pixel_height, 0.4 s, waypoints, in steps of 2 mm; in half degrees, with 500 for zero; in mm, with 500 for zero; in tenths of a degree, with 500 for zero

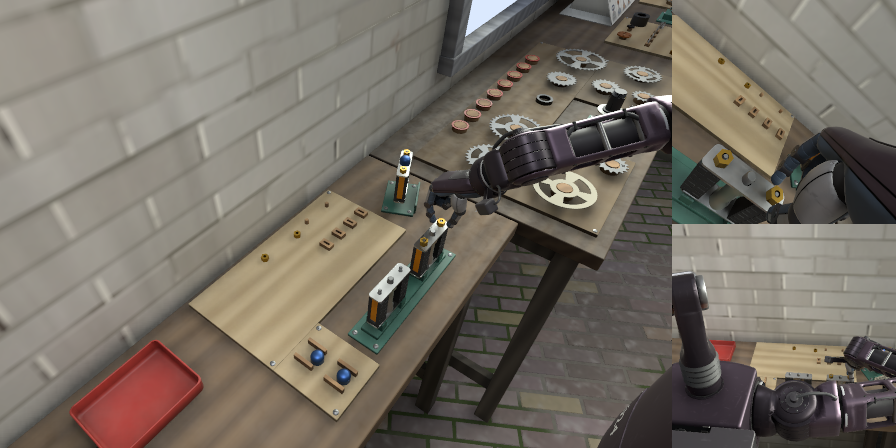R 189 564 584, -1 100 1, -73 -1 68, 8, tips 7 25 105, 18 53 106, 6 38 58, -9 35 52, -18 34 47. Base. Camera 1536, 0 70 71, 100 -1 0

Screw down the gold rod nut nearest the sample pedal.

R441219486499500499492t503513499i501486498m500500499r500500499l500500499 B500500500
